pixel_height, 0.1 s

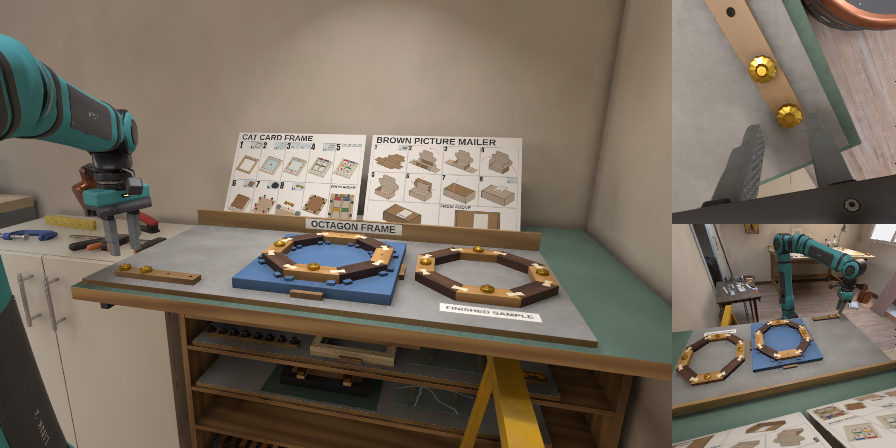R -421 266 798, 1 100 0, -49 0 -87, 34. Base. Camera 338, 0 26 96, 100 -1 0

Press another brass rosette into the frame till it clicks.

R121248067500500501500 B500500500
